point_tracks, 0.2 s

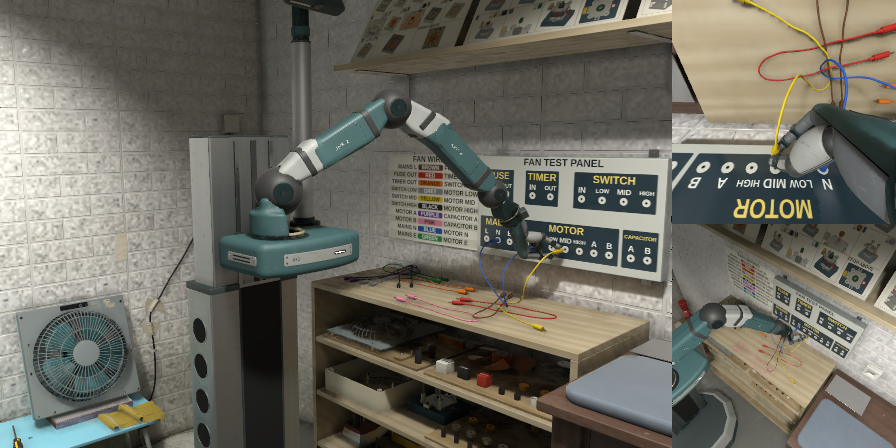R 585 71 1619, 98 20 9, -22 91 36, 0, tips 16 35 124, 17 56 126, 7 45 63. Base. Camera 457, -1 -99 -14
0: (510.6, 240.7, 1.609)
1: (554.5, 246.2, 1.616)
2: (551.8, 253.0, 1.623)
3: (0.016, 0.035, 0.124)
4: (0.017, 0.056, 0.126)
5: (0.007, 0.045, 0.063)
base: (0.000, 0.000, 0.000)

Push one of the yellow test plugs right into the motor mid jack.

0: (511.2, 240.8, 1.608)
1: (554.8, 246.1, 1.616)
2: (552.2, 252.8, 1.623)
3: (0.019, 0.051, 0.119)
4: (0.018, 0.041, 0.120)
